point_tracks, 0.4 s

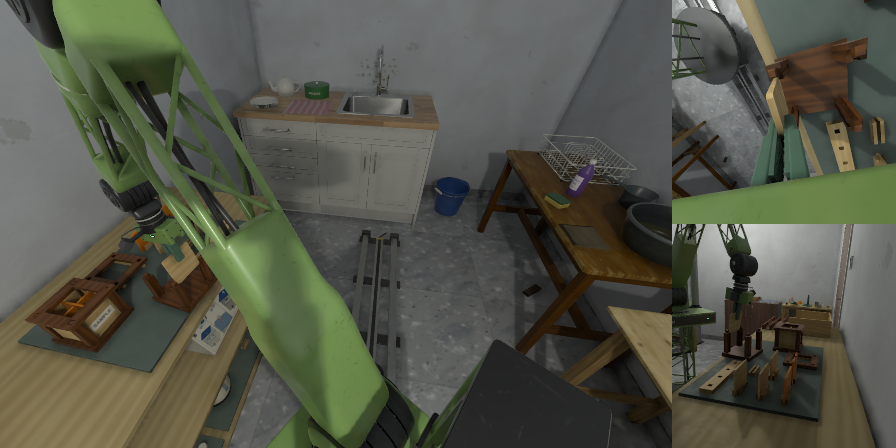R -449 106 805, 16 79 59, -93 -8 35, 5. Base. Camera 767, 0 -76 -64
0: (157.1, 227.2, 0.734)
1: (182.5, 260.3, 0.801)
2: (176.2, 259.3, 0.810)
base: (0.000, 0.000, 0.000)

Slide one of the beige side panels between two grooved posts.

0: (166.3, 230.8, 0.730)
1: (185.5, 262.8, 0.804)
2: (179.9, 261.1, 0.809)
